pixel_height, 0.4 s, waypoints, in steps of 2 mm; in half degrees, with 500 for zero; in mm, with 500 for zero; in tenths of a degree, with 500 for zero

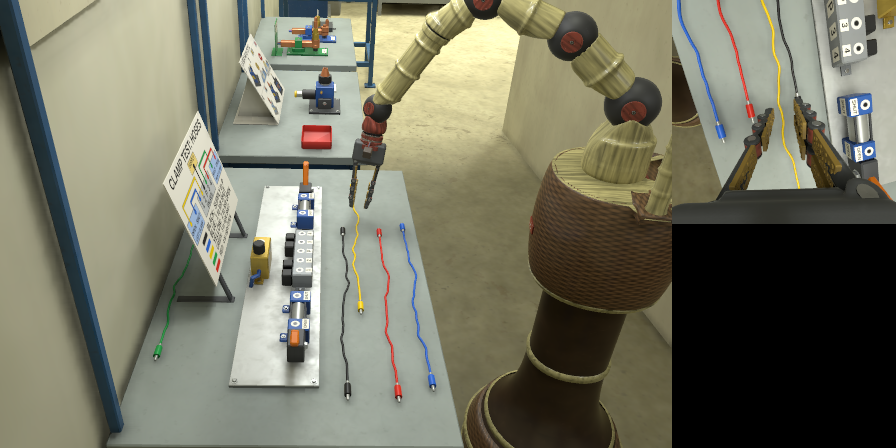R 95 912 1551, -14 97 -21, -98 -11 14, 30. Base. Camera 1880, 1 54 84, 100 -3 0

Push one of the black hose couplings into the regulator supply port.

R344217460529486483500 B500500500
